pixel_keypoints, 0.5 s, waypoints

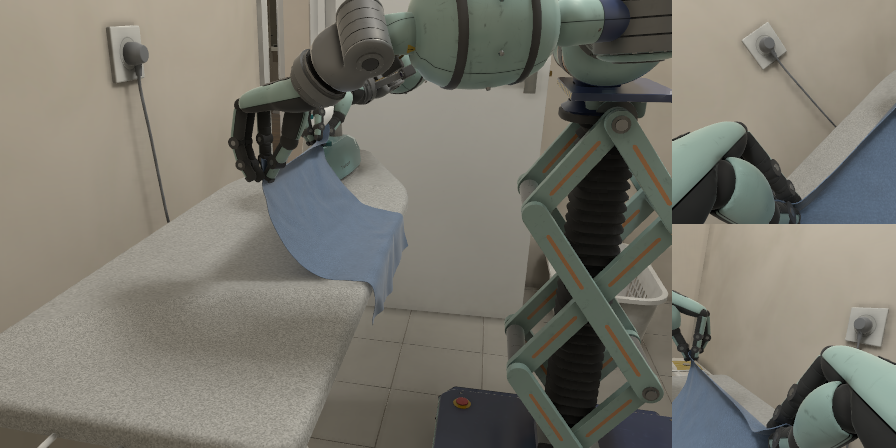R -29 -149 1001, -23 92 -33, -80 -37 -47, 0, tips 15 40 125, 22 50 126, 5 48 126, -12 47 122. L -88 -69 748, -21 86 46, 81 42 -41, 0, tips 16 -40 125, 22 -51 126, 3 -46 125, -12 -47 122. Camera 1214, 0 -94 -34

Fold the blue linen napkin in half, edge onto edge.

R508308507494401511483391507t501515495i498492496m500495497 L466334502447469510433454510t501486494i498510496m501504498
